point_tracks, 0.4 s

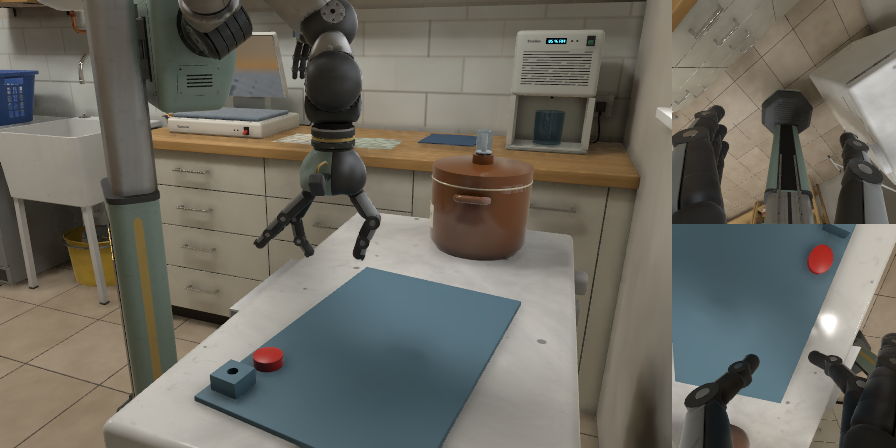R -4 34 778, 0 94 33, -99 -5 15, 56, tips 0 -38 145, 23 102 129, 0 36 146, -23 100 132. L -67 -420 1508, 0 95 32, 44 29 -85, 126, tips 0 76 145, 23 -74 147, 0 -74 147, -23 -74 147. Base. Camera 1269, 0 -95 -32
0: (332.2, 165.3, 0.739)
1: (358.3, 247.8, 0.773)
2: (306.7, 244.7, 0.784)
3: (0.000, -0.038, 0.145)
4: (0.023, 0.102, 0.129)
5: (0.000, 0.036, 0.146)
6: (-0.023, 0.100, 0.132)
10: (310.6, 28.5, 1.470)
11: (322.2, 75.3, 1.446)
12: (301.2, 72.5, 1.570)
13: (0.000, 0.076, 0.145)
14: (0.023, -0.074, 0.147)
15: (0.000, -0.074, 0.147)
16: (-0.023, -0.074, 0.147)
base: (0.000, 0.000, 0.000)

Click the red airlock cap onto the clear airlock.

0: (282.3, 211.5, 0.684)
1: (313.2, 298.2, 0.718)
2: (257.6, 294.2, 0.729)
3: (0.000, -0.038, 0.144)
6: (-0.023, 0.104, 0.128)
10: (310.4, 28.5, 1.470)
11: (322.1, 75.3, 1.447)
12: (301.1, 72.6, 1.571)
